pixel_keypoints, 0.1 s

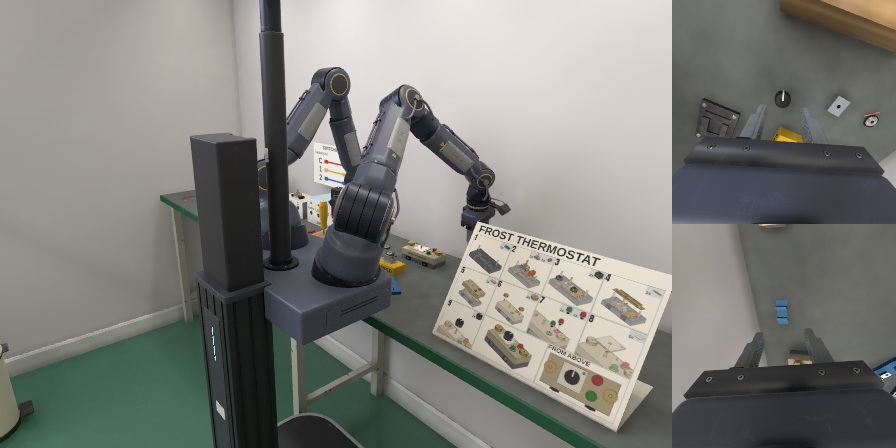R 438 52 1375, 14 85 51, -74 43 -52, 58. L 70 72 1507, 1 95 32, 47 -28 83, 49. Base. Camera 612, 0 -95 -31

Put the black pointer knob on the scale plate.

R651475475661516474646536475 L520480500524525500515535500 B500500500
